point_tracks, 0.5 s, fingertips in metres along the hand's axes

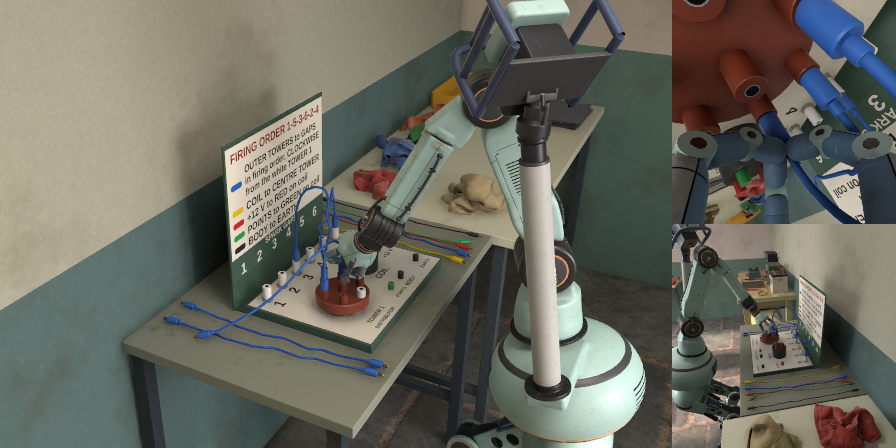R 15 93 1827, -34 35 87, -55 -83 11, 2, tips 0 -7 130, 8 6 133, -9 -2 131. Base. Camera 1048, 0 -89 -47
0: (359.4, 245.4, 1.723)
1: (343.5, 264.9, 1.826)
2: (338.6, 257.5, 1.828)
3 thumb: (0.000, -0.007, 0.130)
4 index: (0.008, 0.006, 0.133)
5 middle: (-0.009, -0.002, 0.131)
base: (0.000, 0.000, 0.000)

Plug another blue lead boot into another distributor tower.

0: (359.4, 245.2, 1.724)
1: (345.5, 267.7, 1.826)
2: (336.6, 254.0, 1.831)
3 thumb: (0.000, -0.017, 0.132)
4 index: (0.016, 0.009, 0.133)
5 middle: (-0.016, 0.009, 0.132)
